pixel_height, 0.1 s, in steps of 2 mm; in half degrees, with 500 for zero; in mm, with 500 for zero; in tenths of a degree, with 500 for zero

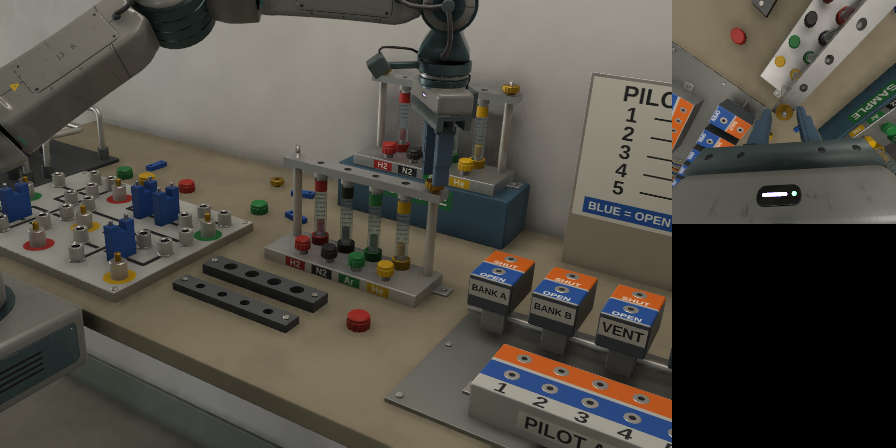R 144 339 958, 0 100 0, -19 0 98, 35. Base. Camera 1369, 1 40 92, 100 -3 0

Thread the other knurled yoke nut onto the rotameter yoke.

R423147527500492500500 B500500500
